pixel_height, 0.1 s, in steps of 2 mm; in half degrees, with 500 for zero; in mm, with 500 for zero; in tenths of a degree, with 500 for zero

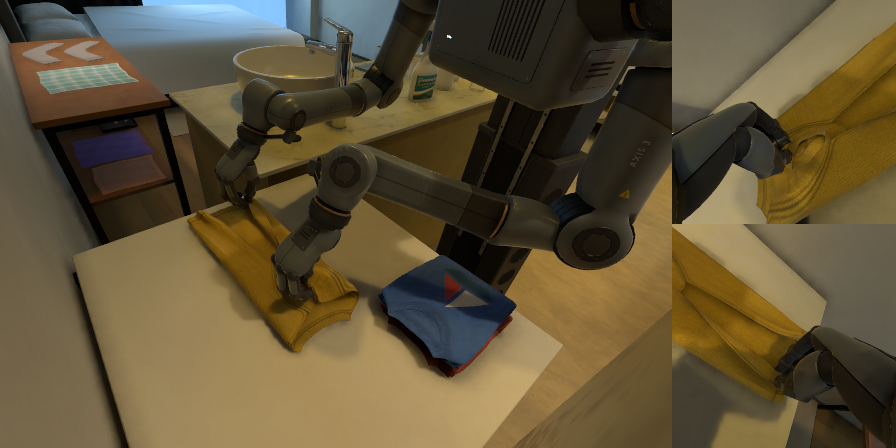R -178 465 631, 12 99 9, -77 15 -61, 0, tips 18 43 122, 24 58 125, 6 56 125, -13 50 121. L -31 457 391, 12 99 10, 76 -16 63, 0, tips 17 -45 120, 25 -58 124, 6 -57 124, -13 -53 121. Base. Camera 1274, 4 64 77, 100 -6 0

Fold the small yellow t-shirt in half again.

R244199405497500504500t500503499i500494498m500498499r499506500 L299281408497500504500t500502501i500504499m500500499r499494500 B500500500
